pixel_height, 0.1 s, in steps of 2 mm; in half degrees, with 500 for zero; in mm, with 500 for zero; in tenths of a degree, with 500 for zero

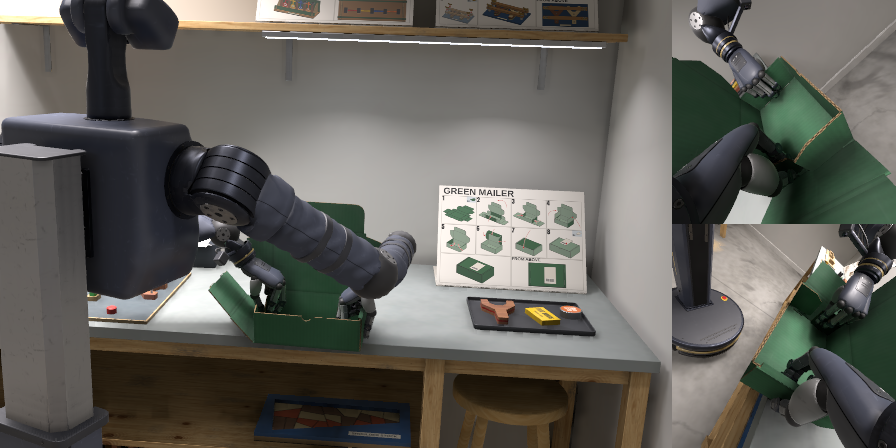R 71 633 1574, 10 99 -3, -98 10 17, 9, tips 16 30 125, 22 51 120, 6 58 121, -11 47 61, -22 45 55. L -141 620 1644, 1 100 10, -99 0 11, 0, tips 16 -37 125, 24 -50 125, 6 -50 124, -10 -44 55, -22 -42 50. Base. Camera 1504, 1 23 97, 100 -3 0

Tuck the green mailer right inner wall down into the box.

R356335431499502500491t501524492i501505502m500501501r500498499l500498499 L267313441499500500500t506484494i499503499m500504498r500501501l500500500 B500500500
